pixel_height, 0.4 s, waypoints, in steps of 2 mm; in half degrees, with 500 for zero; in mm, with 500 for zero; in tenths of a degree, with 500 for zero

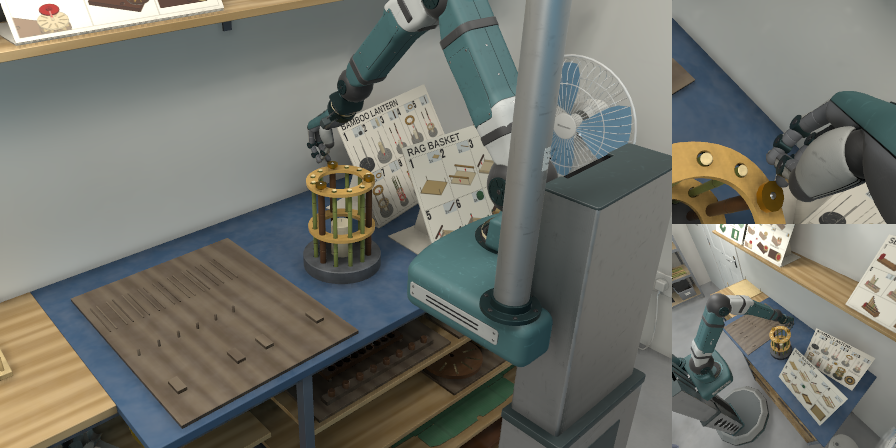R -38 661 1522, 6 100 4, -65 0 76, 0, tips 16 56 116, 24 58 124, 4 47 124. Base. Camera 1764, -1 48 88, 100 2 0

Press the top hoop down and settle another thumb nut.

R323154556498501499500t498482504i500502502m500506500 B500500500
